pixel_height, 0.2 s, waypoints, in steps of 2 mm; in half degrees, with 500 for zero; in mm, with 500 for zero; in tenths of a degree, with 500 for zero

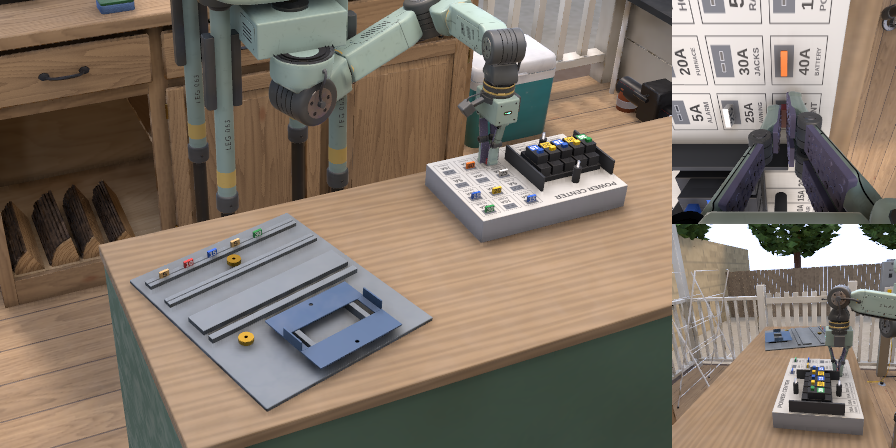R 340 1071 1828, 0 100 0, -40 0 92, 4. Base. Camera 2005, 1 56 83, 100 -2 0

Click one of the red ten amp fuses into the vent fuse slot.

R490154467500500500515 B500500500
